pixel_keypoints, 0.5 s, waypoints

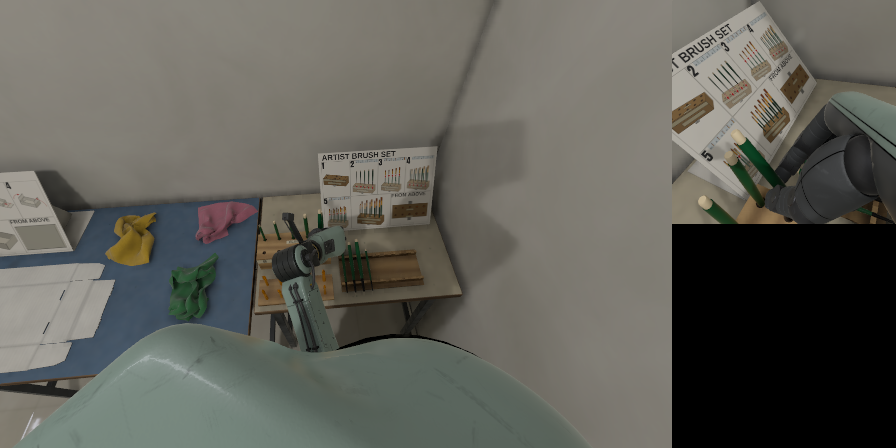R -47 26 862, -29 -10 95, 95 -15 28, 0, tips 19 44 149, 22 68 150, 8 54 76, -13 51 67. Base. Head 40 54. Camera 1677, 0 -58 -81

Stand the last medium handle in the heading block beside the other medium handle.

R458542520450511505456508502t502511497i501490497m500500500r500499501 B500500500 E499500
